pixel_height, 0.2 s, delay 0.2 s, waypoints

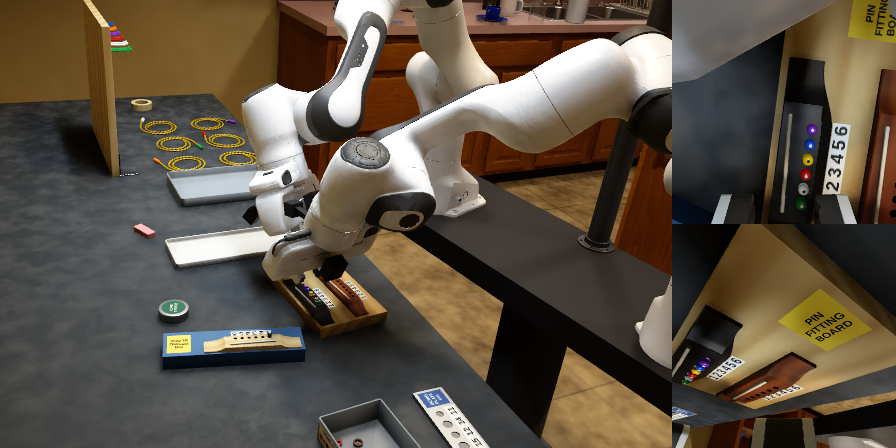R -10 604 1126, 36 89 -28, 38 14 92, 0. L 4 607 1009, -24 92 30, 80 1 60, 29. Camera 693, 4 45 89, 100 -8 0

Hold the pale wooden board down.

R302253058495510497501 L313272080504514502486
